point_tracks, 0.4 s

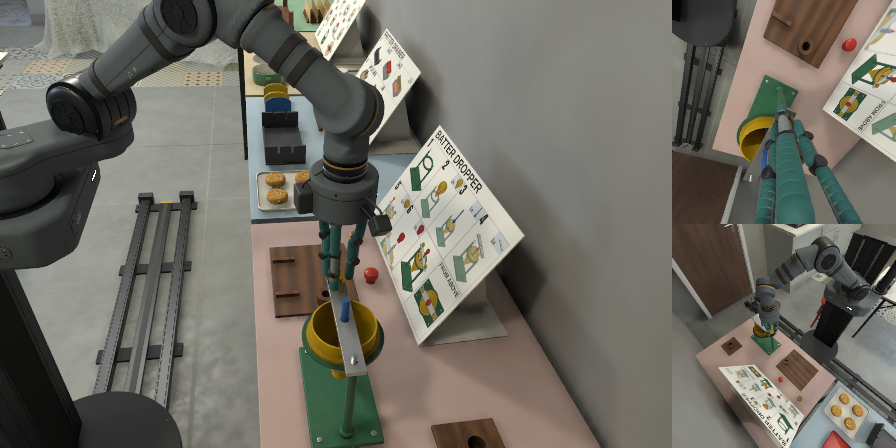R 1 83 850, -5 79 61, 21 -58 78, 27. Base. Camera 1541, 5 -80 -60
0: (340.1, 214.8, 0.778)
1: (332.8, 282.6, 0.832)
2: (338.7, 263.7, 0.869)
base: (0.000, 0.000, 0.000)

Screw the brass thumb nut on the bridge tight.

0: (340.8, 214.2, 0.777)
1: (333.1, 284.3, 0.827)
2: (339.6, 261.2, 0.873)
